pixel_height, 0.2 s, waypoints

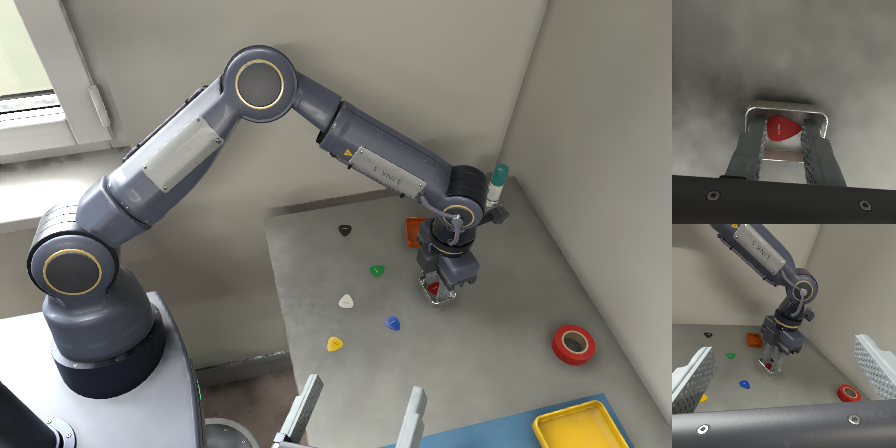R 35 557 234, 35 7 93, 86 -41 -29, 110. L 184 795 528, 0 100 0, 37 0 -93, 28. Camera 810, 1 77 64, 100 -1 0

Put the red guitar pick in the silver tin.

R362394252500500500500 L436285015500501501505
